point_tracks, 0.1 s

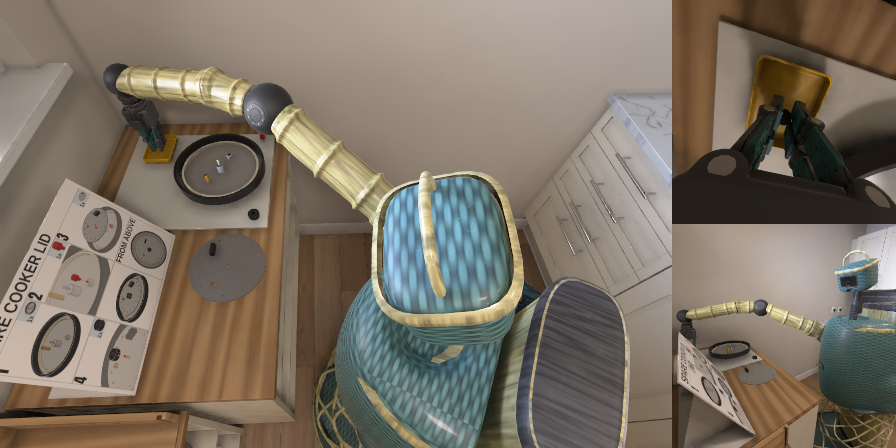R -593 -271 1147, 0 55 84, 100 -2 2, 13. Base. Camera 1672, 1 -55 -84
0: (139.7, 112.1, 1.047)
1: (151.5, 141.7, 1.147)
2: (161.6, 141.5, 1.148)
base: (0.000, 0.000, 0.000)

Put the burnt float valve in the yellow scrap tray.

0: (141.1, 114.5, 1.055)
1: (154.7, 143.6, 1.155)
2: (160.7, 143.4, 1.155)
